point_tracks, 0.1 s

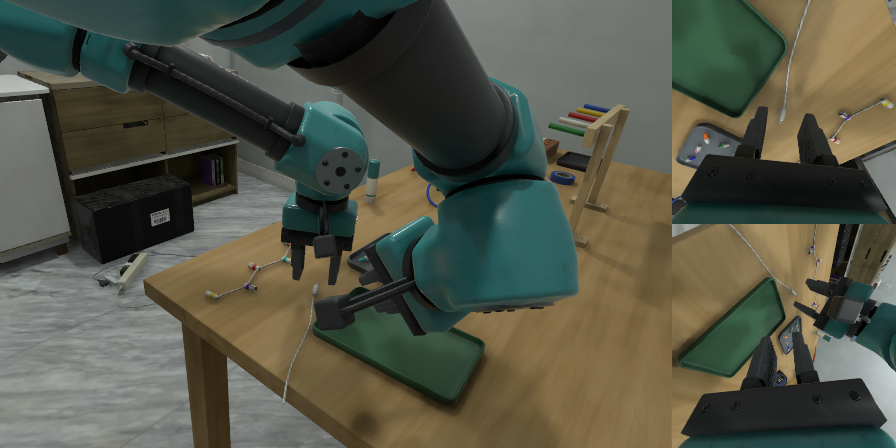R 53 68 475, -34 25 91, -50 -86 5, 23. L -28 64 623, -9 89 45, -99 -13 6, 40. Camera 1172, 8 -89 -45
0: (447.3, 267.3, 0.366)
1: (394.1, 302.0, 0.474)
2: (374.2, 268.1, 0.476)
10: (321.8, 190.2, 0.569)
11: (294.8, 264.9, 0.625)
12: (335.9, 270.7, 0.621)

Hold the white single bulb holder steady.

0: (447.4, 267.3, 0.366)
1: (394.2, 302.1, 0.474)
2: (374.2, 268.1, 0.476)
10: (321.5, 193.0, 0.571)
11: (300.1, 268.0, 0.626)
12: (330.1, 272.2, 0.623)
